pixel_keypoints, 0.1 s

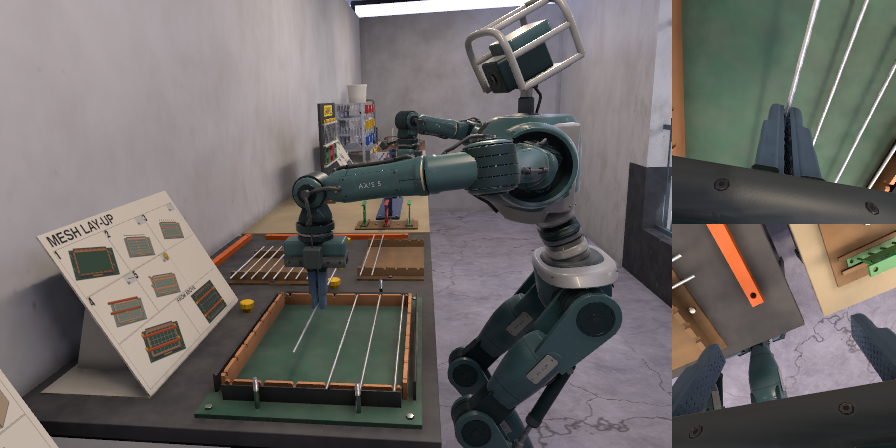R 236 -124 1748, 5 97 22, 35 -23 91, 110. L -31 143 997, 4 97 23, 99 0 -16, 3. Base. Camera 436, -5 -97 -22

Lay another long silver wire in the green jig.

R570386500 L477523492485616492475616492
